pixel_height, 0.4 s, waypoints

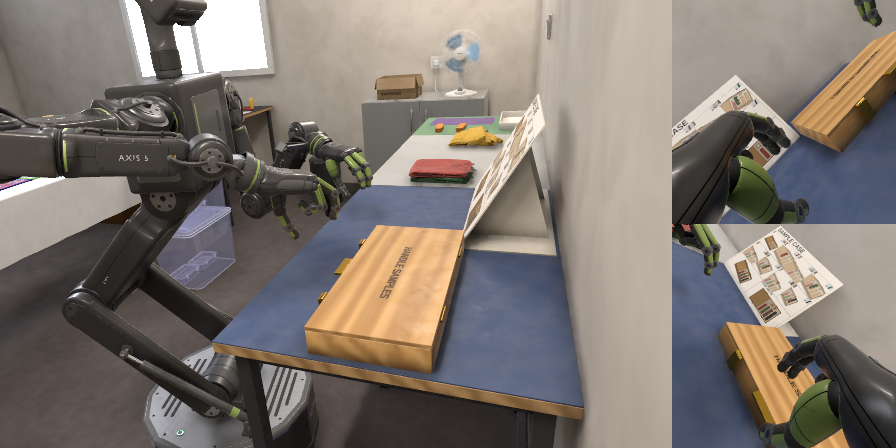R -70 307 778, 28 95 13, 88 -31 35, 60, tips 15 9 125, 24 84 125, 6 85 125, -10 40 66, -21 39 60. L 17 342 1068, 36 86 -35, -60 51 62, 60, tips 15 -9 124, 24 -85 125, 6 -84 125, -10 -40 66, -21 -39 60. Base. Camera 446, -3 37 93, 100 9 0

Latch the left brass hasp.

done
